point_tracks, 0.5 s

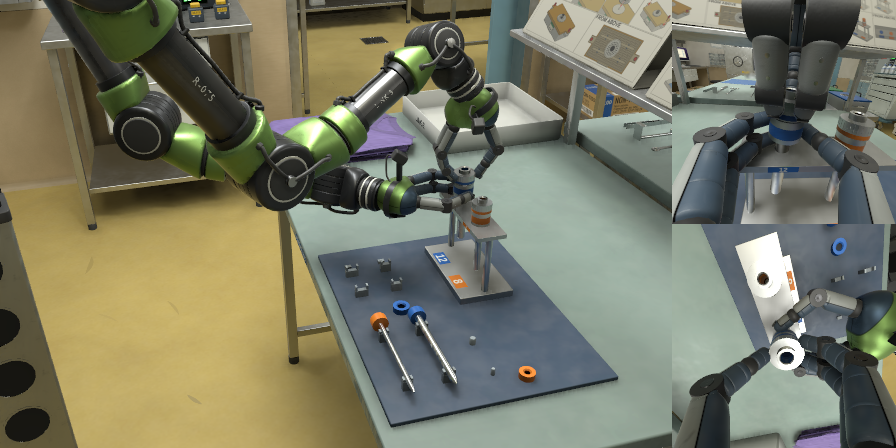R 230 -94 1221, 1 87 50, -100 4 -5, 29, tips 0 -22 144, 12 24 146, -12 24 146. L 224 -61 1243, 99 -9 12, 15 50 -85, 24, tips 0 25 145, 12 -21 145, -12 -12 146. Base. Camera 735, -2 -87 -50
0: (471.0, 105.3, 1.162)
1: (478.8, 169.4, 1.223)
2: (451.3, 170.5, 1.220)
3: (0.000, -0.022, 0.144)
4: (0.012, 0.024, 0.146)
5: (-0.012, 0.024, 0.146)
10: (394.4, 195.0, 1.228)
11: (463.5, 194.7, 1.224)
12: (456.0, 183.6, 1.262)
13: (0.000, 0.025, 0.145)
14: (0.012, -0.021, 0.145)
15: (-0.012, -0.012, 0.146)
base: (0.000, 0.000, 0.000)

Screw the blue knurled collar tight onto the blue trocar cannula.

0: (470.4, 105.0, 1.161)
1: (472.5, 173.1, 1.209)
2: (458.0, 166.3, 1.234)
3: (0.000, -0.021, 0.144)
4: (0.012, 0.023, 0.146)
5: (-0.012, 0.023, 0.145)
10: (394.2, 194.8, 1.229)
11: (462.0, 192.6, 1.231)
12: (457.0, 185.3, 1.256)
13: (0.000, 0.008, 0.140)
14: (0.012, -0.007, 0.141)
15: (-0.012, 0.001, 0.141)
